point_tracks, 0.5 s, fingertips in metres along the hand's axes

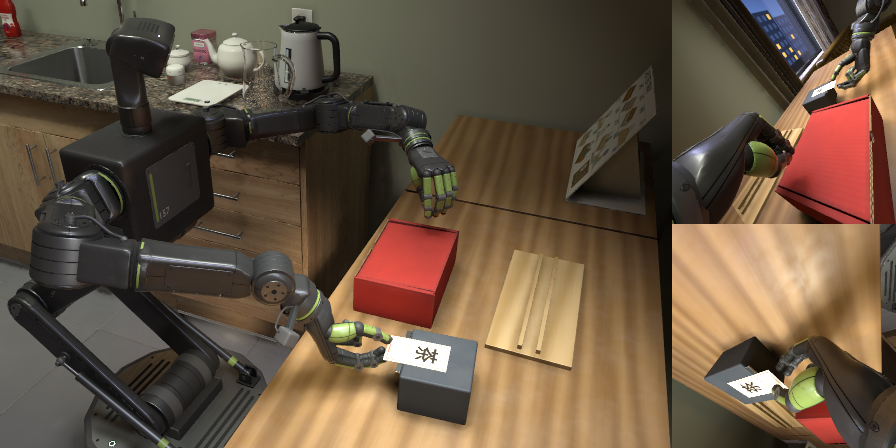R 74 200 989, 98 14 16, -20 80 56, 20, tips 15 30 124, 23 65 125, 6 66 125, -10 40 66, -22 40 60. L 193 -26 1246, 11 99 7, -25 -4 97, 0, tips 15 -45 123, 22 -51 126, 4 -49 124, -13 -51 122, -28 -53 110. Base. Camera 755, 1 -86 -51
0: (308.1, 337.8, 0.970)
1: (383.4, 337.1, 0.977)
2: (377.4, 354.0, 1.000)
3 thumb: (0.015, 0.030, 0.124)
4 index: (0.023, 0.065, 0.125)
5 middle: (0.006, 0.066, 0.125)
6 ring: (-0.010, 0.040, 0.066)
7 little: (-0.022, 0.040, 0.060)
10: (422.7, 152.2, 1.237)
11: (426.9, 210.3, 1.256)
12: (430.7, 210.6, 1.236)
13 thumb: (0.015, -0.045, 0.123)
14 index: (0.022, -0.051, 0.126)
15 middle: (0.004, -0.049, 0.124)
16 ring: (-0.013, -0.051, 0.122)
17 little: (-0.028, -0.053, 0.110)
base: (0.000, 0.000, 0.000)

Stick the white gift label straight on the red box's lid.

0: (315.0, 339.2, 0.967)
1: (390.3, 339.1, 0.976)
2: (384.5, 355.0, 0.997)
3 thumb: (0.015, 0.030, 0.125)
4 index: (0.023, 0.063, 0.126)
5 middle: (0.006, 0.064, 0.126)
7 little: (-0.021, 0.039, 0.059)
10: (422.7, 152.2, 1.237)
11: (426.8, 210.3, 1.256)
12: (430.7, 210.6, 1.236)
13 thumb: (0.015, -0.042, 0.123)
14 index: (0.021, -0.049, 0.125)
15 middle: (0.004, -0.050, 0.125)
